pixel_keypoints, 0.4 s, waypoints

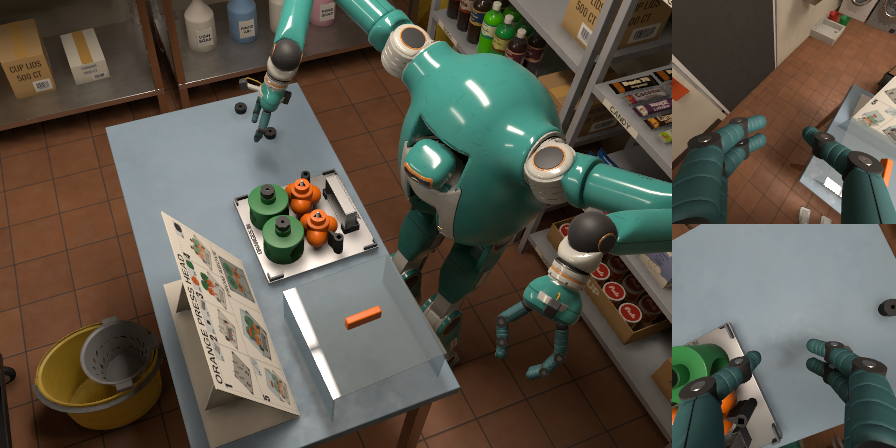R -199 -248 1731, -36 62 70, -1 -75 66, 49, tips 0 -34 145, 12 33 146, -12 32 146. L 298 221 1098, -42 88 24, -82 -48 32, 39, tips 0 29 146, 12 -27 147, -12 -27 147. Base. Camera 1376, 3 -61 -79

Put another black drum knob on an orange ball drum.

R435287537435352544424323538t500499500i500500500m500500500 L717608500663685501698717499t500500500i500500500m500500500 B500500500
